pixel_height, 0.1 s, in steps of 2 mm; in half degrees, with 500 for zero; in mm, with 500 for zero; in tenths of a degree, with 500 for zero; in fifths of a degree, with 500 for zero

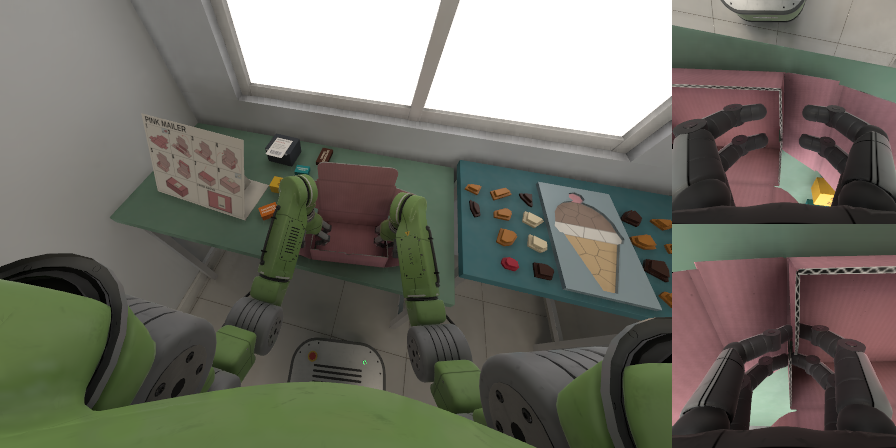R 182 715 378, 1 98 18, -99 -1 11, 0, tips 18 4 140, 18 18 144, -18 13 142, -18 -1 139. L -83 685 371, 3 100 3, -99 3 12, 35, tips 19 25 130, 18 -25 131, -18 -25 131, -18 25 131. Base. Head 6 58. Camera 1560, 0 85 53, 100 0 0

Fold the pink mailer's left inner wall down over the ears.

R387241420499500500500t500513491i500487496m500485494r500513492 L304231456505502492499t500500500i500500500m500500500r500500500 B500500500
